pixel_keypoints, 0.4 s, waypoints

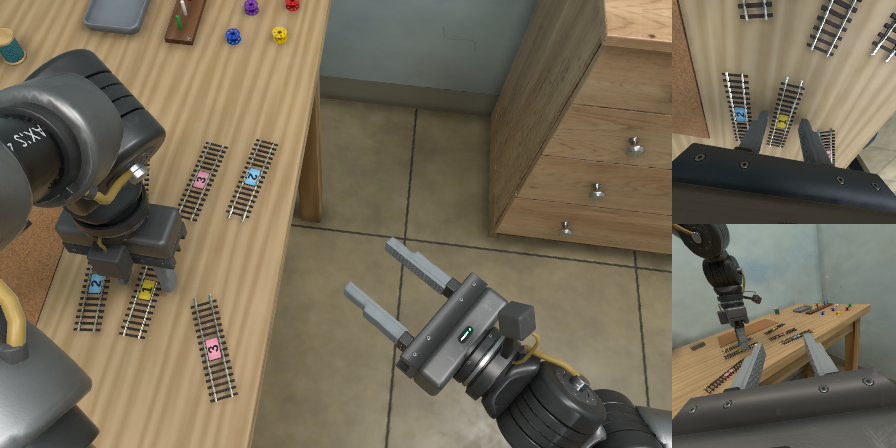R 41 49 611, -74 -61 28, 67 -67 32, 54. L -216 59 681, -3 55 84, 99 15 -6, 43. Camera 1445, 1 -43 -90

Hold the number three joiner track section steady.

R635687498 L310526448370614457311622447
